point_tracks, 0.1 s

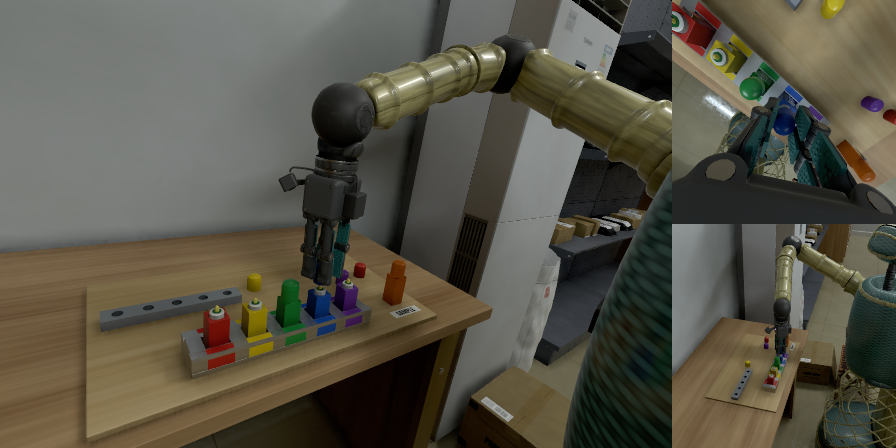R -20 67 541, -13 94 31, 50 -20 84, 24. Camera 355, 13 -94 -30
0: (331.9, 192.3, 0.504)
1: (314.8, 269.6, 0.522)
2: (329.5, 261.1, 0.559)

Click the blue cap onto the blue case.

0: (331.5, 195.3, 0.506)
1: (316.9, 270.9, 0.530)
2: (327.0, 264.9, 0.555)
